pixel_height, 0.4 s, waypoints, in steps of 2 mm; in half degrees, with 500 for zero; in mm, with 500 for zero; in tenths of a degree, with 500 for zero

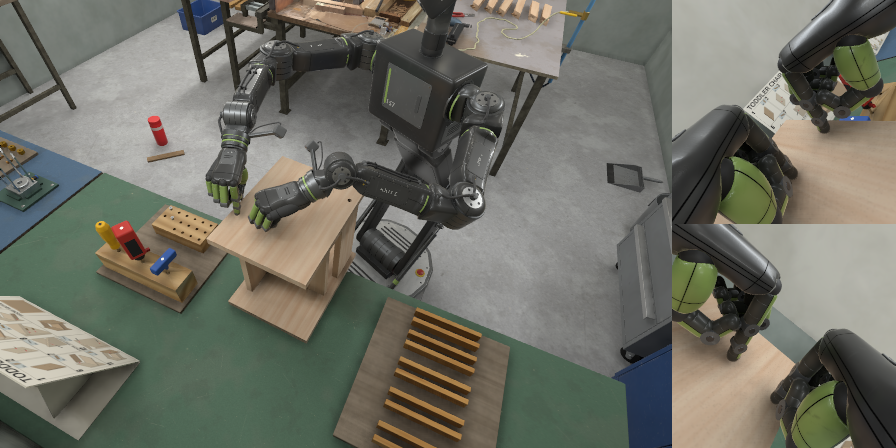R -195 661 578, 1 91 -41, -15 -40 -90, 0, tips 21 44 80, 17 48 124, 6 44 75, -10 40 66, -22 39 60. L -134 661 541, -40 91 -8, 85 40 35, 0, tips 21 -44 80, 17 -48 125, 6 -44 74, -10 -40 67, -22 -39 59. Base. Camera 1778, 4 77 64, 100 -6 0

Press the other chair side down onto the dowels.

R274200561501499500500t501501500i500498499m500500501r500500500l500500500 L296211562500500499500t500499500i499500500m500500501r500500500l500500500
